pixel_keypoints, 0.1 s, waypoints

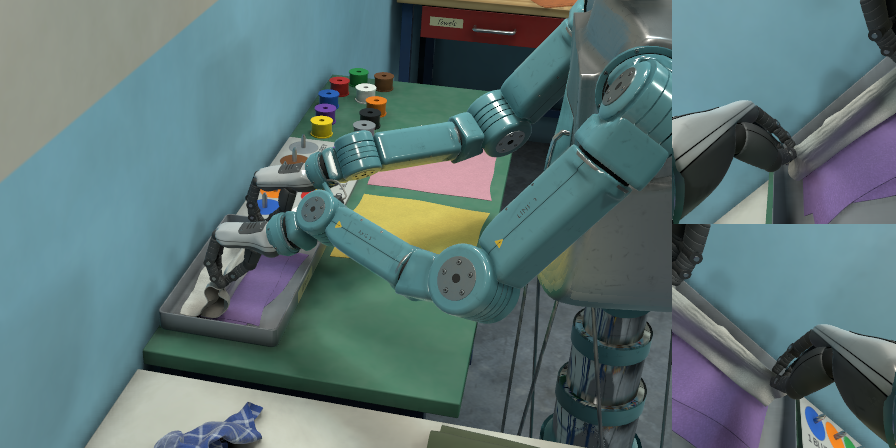R -136 -6 1718, -39 75 53, -89 -45 -1, 0, tips 15 35 123, 21 50 123, 3 46 124. L -181 85 1555, -39 76 53, 89 45 1, 0, tips 16 -41 123, 21 -53 125, 4 -42 123. Base. Camera 917, 2 -87 -49

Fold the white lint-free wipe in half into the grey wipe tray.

R456426502438510502428502502t502514496i499494497m502496498 L420506503404597502393590503t500488495i498509496m500499499 B500501500
